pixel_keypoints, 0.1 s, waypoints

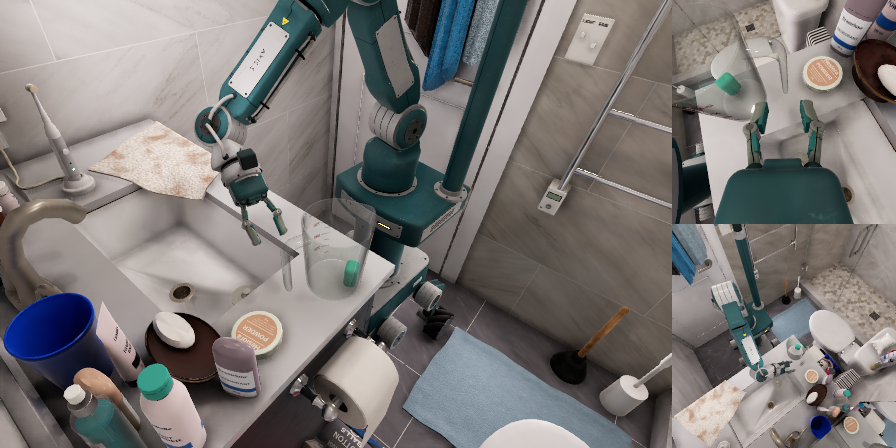R -112 16 626, 43 89 -12, -84 35 -40, 36. Camera 710, 6 -74 -67

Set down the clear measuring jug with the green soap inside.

done
